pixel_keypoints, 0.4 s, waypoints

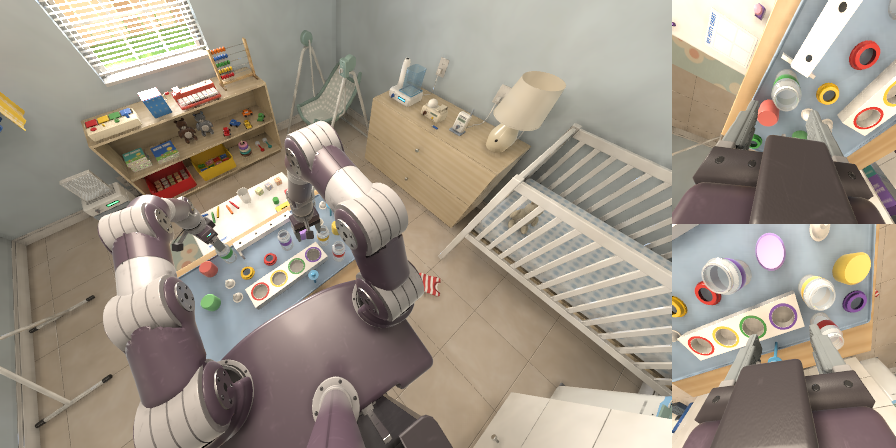R -107 35 859, 1 53 85, 88 -41 24, 70. L -472 73 864, -1 52 85, 86 44 -26, 70. Base. Camera 936, 0 -53 -85

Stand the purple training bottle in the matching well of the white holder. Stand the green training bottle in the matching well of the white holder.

R436483544433515539454502539 L361503500386535500369519500 B500500500
